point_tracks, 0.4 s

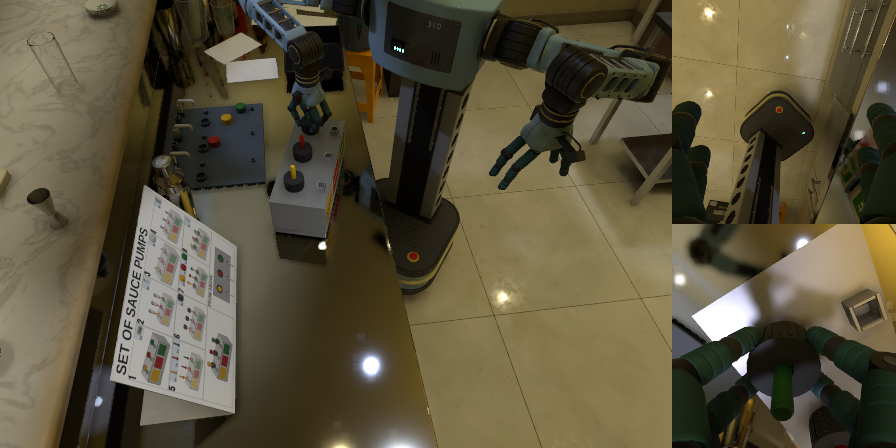R -70 -279 1265, 1 60 80, 78 50 -38, 30, tips 19 -23 130, 19 23 130, -19 24 131, -19 -23 131. L 382 -106 910, 0 60 80, -96 22 -16, 112, tips 19 66 131, 19 -66 131, -19 -66 131, -19 66 131. Base. Camera 1000, 0 -60 -80
0: (307.0, 84.5, 1.169)
1: (302.5, 117.6, 1.274)
2: (316.3, 125.1, 1.255)
3: (0.019, -0.023, 0.130)
4: (0.019, 0.023, 0.130)
5: (-0.019, 0.024, 0.131)
6: (-0.019, -0.023, 0.131)
10: (551.4, 122.4, 0.814)
11: (498.5, 176.2, 0.900)
12: (558.3, 163.0, 0.921)
13: (0.019, 0.066, 0.131)
14: (0.019, -0.066, 0.131)
15: (-0.019, -0.066, 0.131)
16: (-0.019, 0.066, 0.131)
base: (0.000, 0.000, 0.000)

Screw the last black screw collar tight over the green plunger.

0: (306.7, 84.3, 1.168)
1: (300.9, 117.7, 1.273)
2: (318.1, 124.7, 1.255)
3: (0.019, -0.027, 0.130)
4: (0.019, 0.026, 0.130)
5: (-0.019, 0.028, 0.131)
6: (-0.019, -0.027, 0.131)
10: (551.4, 122.3, 0.814)
11: (498.5, 176.1, 0.900)
12: (558.3, 162.9, 0.921)
